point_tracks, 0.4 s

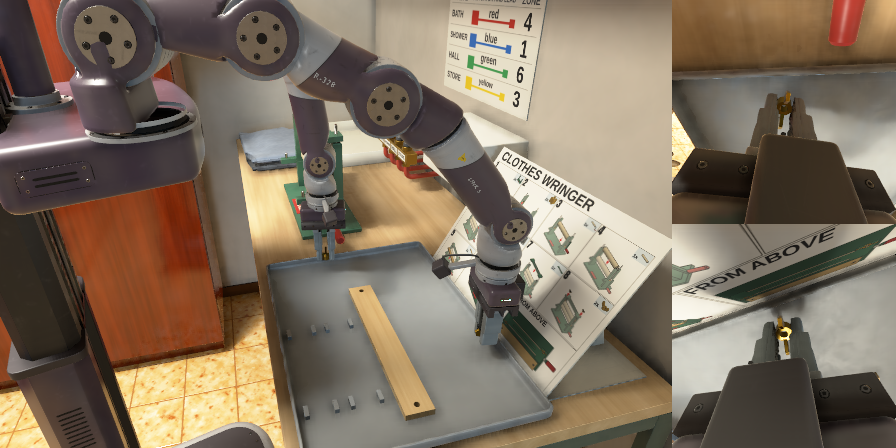R 261 189 796, 3 88 47, 7 47 -88, 16. L -24 66 1036, 4 88 47, 100 -4 -1, 16. Base. Camera 592, -3 -88 -47
0: (494.3, 274.7, 0.739)
1: (481.2, 324.7, 0.812)
2: (488.8, 338.9, 0.780)
10: (321.6, 204.3, 0.980)
11: (332.6, 251.6, 1.036)
12: (316.6, 252.3, 1.036)
base: (0.000, 0.000, 0.000)

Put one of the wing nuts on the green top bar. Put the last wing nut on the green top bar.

0: (497.2, 255.7, 0.722)
1: (483.7, 309.5, 0.792)
2: (490.4, 321.3, 0.765)
10: (320.8, 189.6, 0.964)
11: (330.7, 238.6, 1.020)
12: (316.8, 239.2, 1.020)
